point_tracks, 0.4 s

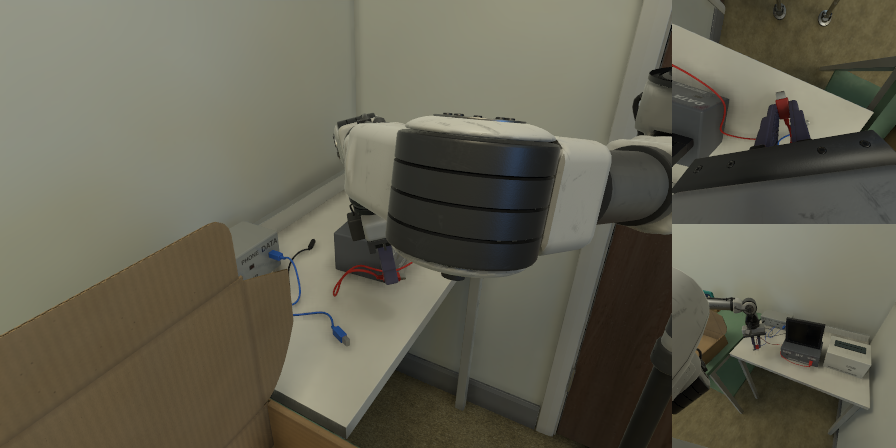R 86 78 715, 23 87 44, 4 44 -90, 16. Base. Camera 520, -4 -88 -46
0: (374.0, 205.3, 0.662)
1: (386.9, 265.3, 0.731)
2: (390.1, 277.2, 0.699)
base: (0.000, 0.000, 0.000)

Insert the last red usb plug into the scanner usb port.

0: (418.0, 177.8, 0.704)
1: (418.8, 235.9, 0.778)
2: (430.4, 241.4, 0.758)
